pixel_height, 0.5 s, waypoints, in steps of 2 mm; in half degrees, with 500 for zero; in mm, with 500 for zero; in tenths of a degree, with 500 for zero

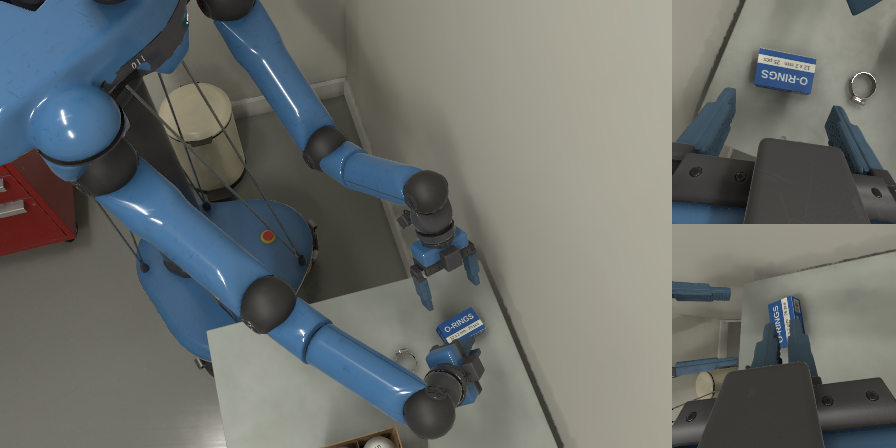R 211 1089 322, 43 66 62, 43 45 -78, 13. L 191 1113 445, 26 85 -47, -88 0 -48, 94. Base. Camera 2062, -2 88 47, 100 2 0

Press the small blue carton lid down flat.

R468349489500501500500 L448284480500500500500 B501500500
